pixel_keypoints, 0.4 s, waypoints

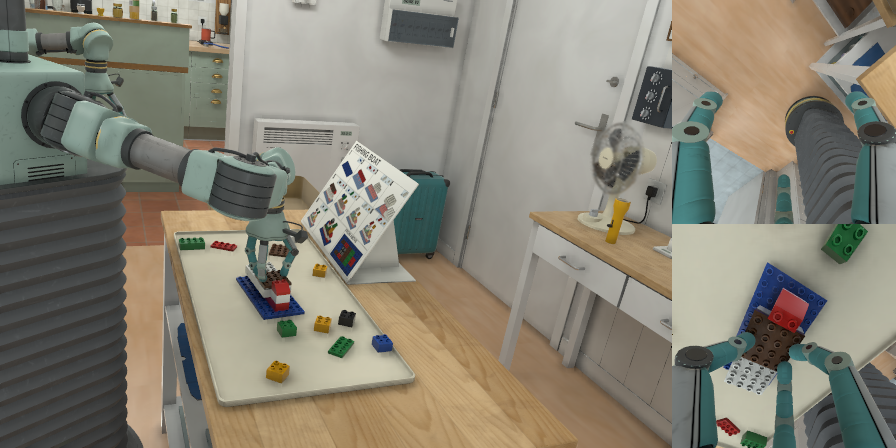R -158 107 1299, -12 93 35, -89 6 -44, 34, tips 0 -45 146, 13 8 146, -12 8 146. L -713 -304 1762, -11 93 35, 99 8 10, 142, tips 0 82 147, 71 -41 147, -71 -41 147. Base. Camera 648, 12 -93 -35

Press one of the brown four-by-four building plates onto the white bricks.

R432511506433585502418587507t500512498i488493494m512492493 L261287501290351500235343500 B500500500
